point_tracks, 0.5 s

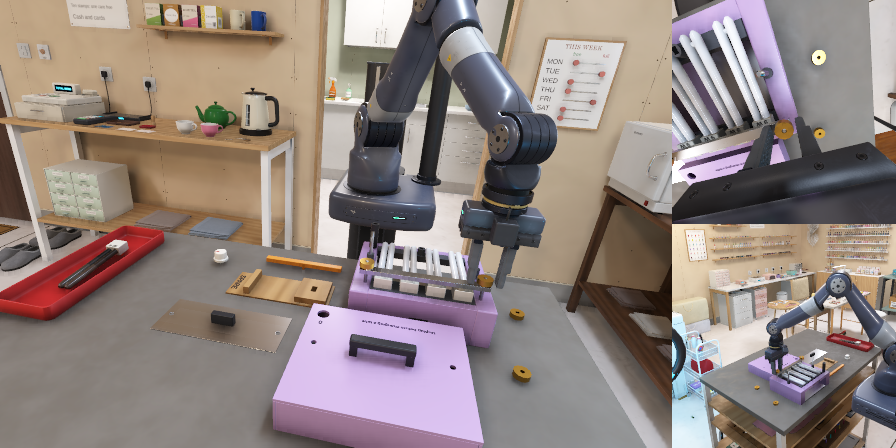R 243 86 614, -6 92 40, 98 14 -16, 34. Base. Camera 1290, 6 -92 -39
0: (502.3, 207.4, 0.566)
1: (467.7, 273.6, 0.618)
2: (502.1, 278.8, 0.609)
base: (0.000, 0.000, 0.000)

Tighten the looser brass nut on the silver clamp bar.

0: (502.3, 207.1, 0.566)
1: (475.7, 274.5, 0.616)
2: (494.0, 277.3, 0.612)
